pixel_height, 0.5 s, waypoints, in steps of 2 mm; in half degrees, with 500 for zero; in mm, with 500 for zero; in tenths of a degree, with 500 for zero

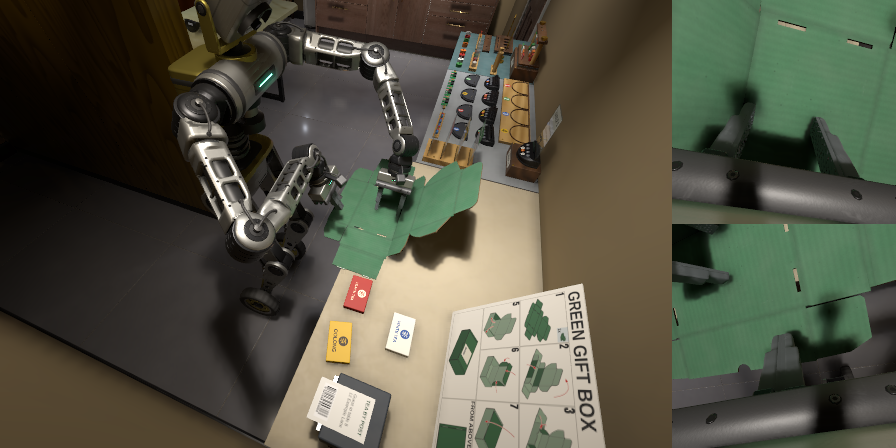R 22 699 636, 44 90 -1, -36 17 -92, 0. L 182 736 658, -15 92 -37, -93 0 37, 60. Base. Camera 1574, 1 78 63, 100 -2 0

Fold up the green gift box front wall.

R328197420483502493501 L386209415500500500501
